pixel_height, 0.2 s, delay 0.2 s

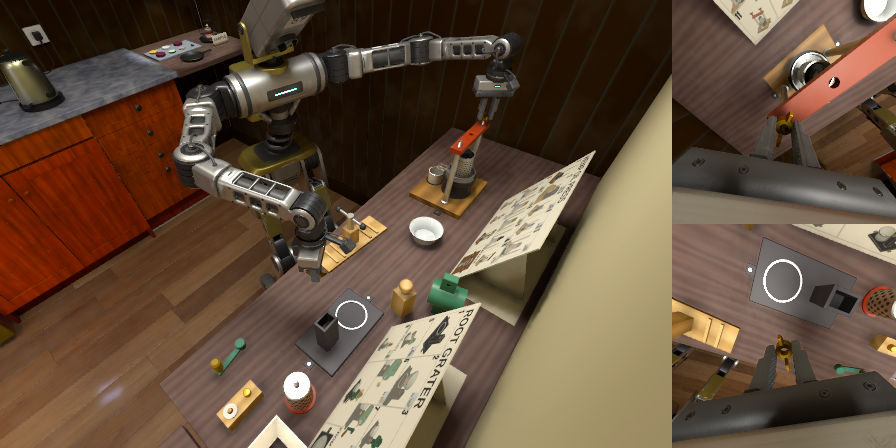R -72 677 492, 0 100 0, -14 0 -99, 22. L 466 564 1021, 0 100 0, -100 0 5, 22. Base. Camera 846, -3 72 70, 100 4 0

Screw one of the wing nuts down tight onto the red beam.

R315271170500500500492 L484116276500515500492 B500500500
